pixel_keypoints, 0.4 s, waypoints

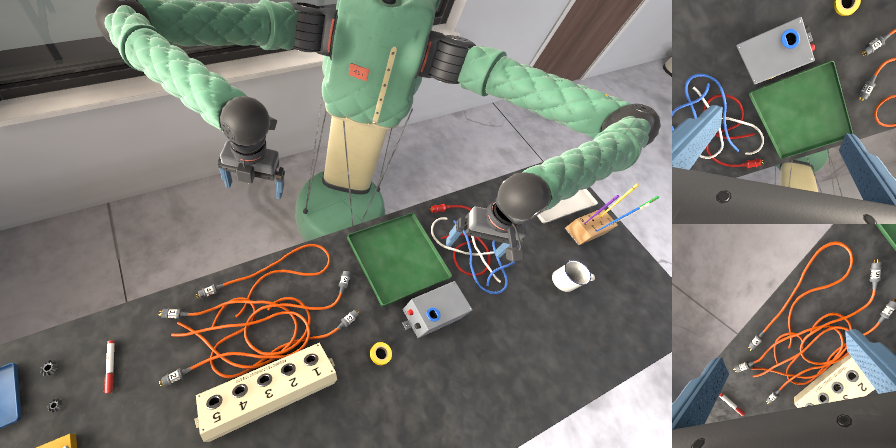R -190 -85 867, -11 50 86, 98 21 0, 110. L 327 52 877, -11 50 86, -98 -21 0, 110. Camera 1986, 11 -50 -86

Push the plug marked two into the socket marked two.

R386481516377516512406535505 L662493499610523499664540499
